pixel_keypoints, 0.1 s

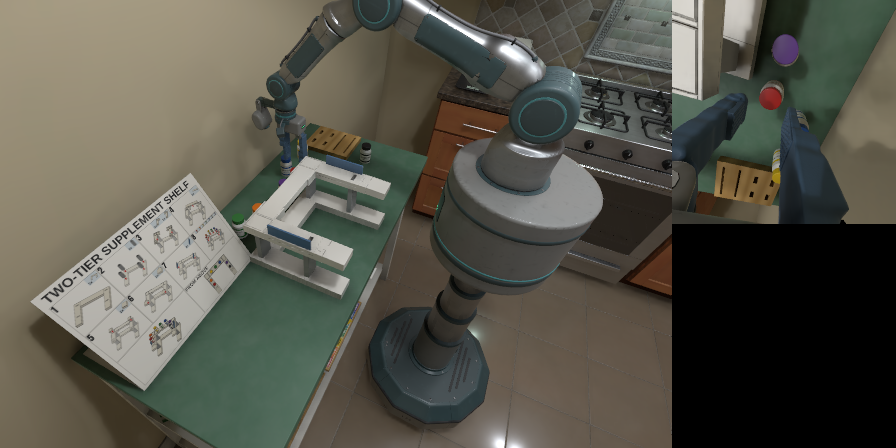R -160 -235 1205, -3 69 73, -91 -32 27, 45. Base. Camera 844, 4 -69 -72

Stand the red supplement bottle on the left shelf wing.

R450357511461407511444399510 B500500500
